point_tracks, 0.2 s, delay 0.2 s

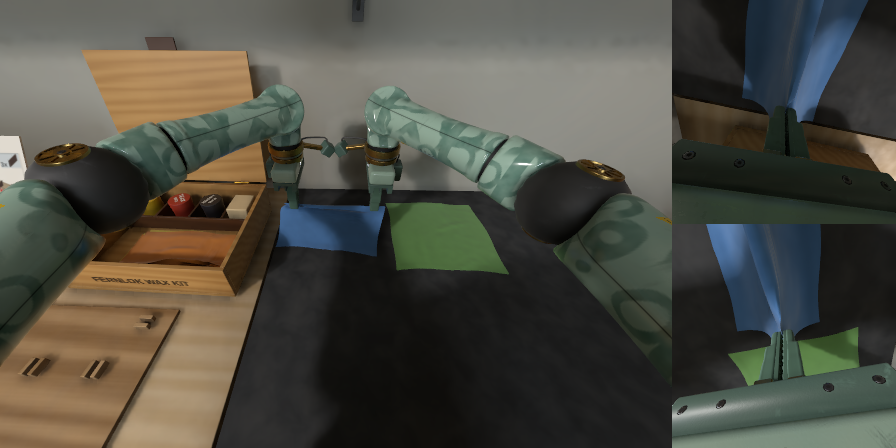R 92 -46 569, 0 72 69, 4 -69 72, 2. L -101 -52 575, -1 72 70, -5 70 -72, 2. Base. Head 0 42. Camera 437, 0 -74 -67
0: (379.7, 158.0, 0.486)
1: (373.7, 206.6, 0.561)
2: (373.0, 200.9, 0.577)
10: (286.8, 156.2, 0.491)
11: (292.6, 204.3, 0.567)
12: (294.1, 198.7, 0.582)
base: (0.000, 0.000, 0.000)
head: (0.002, 0.732)

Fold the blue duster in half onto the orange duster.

0: (383.6, 138.6, 0.451)
1: (376.6, 192.1, 0.529)
2: (375.9, 186.6, 0.543)
10: (283.9, 136.3, 0.456)
11: (290.7, 189.6, 0.535)
12: (292.2, 184.3, 0.549)
